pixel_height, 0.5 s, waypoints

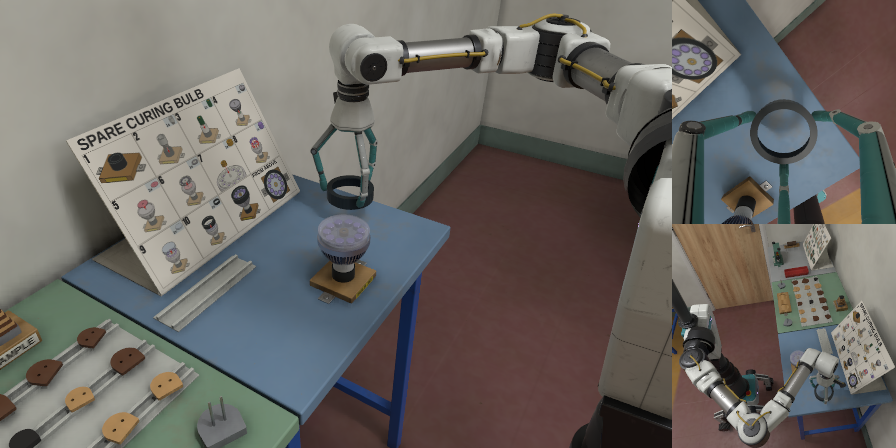R 32 577 957, 0 100 0, 98 0 -19, 95, tips 0 -54 199, 46 27 200, -46 27 200. Base. Camera 644, 0 57 82, 100 0 0

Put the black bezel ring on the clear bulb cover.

R348178146500460500485t500504500i495497500m505496500 B500500500
